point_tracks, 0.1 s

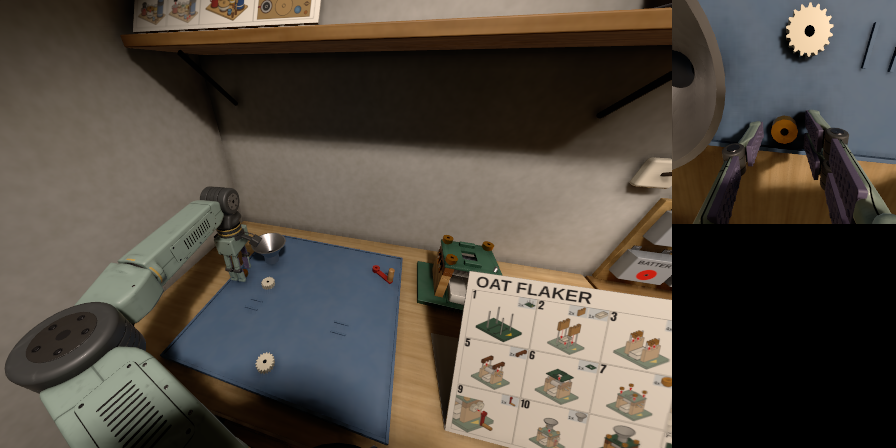R -295 145 709, -1 83 56, -18 55 -82, 44. Base. Camera 550, 0 -83 -56
0: (232.1, 238.9, 0.642)
1: (246.7, 261.9, 0.735)
2: (236.2, 276.4, 0.683)
base: (0.000, 0.000, 0.000)

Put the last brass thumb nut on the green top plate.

0: (232.0, 238.7, 0.641)
1: (244.8, 264.1, 0.725)
2: (238.1, 273.4, 0.691)
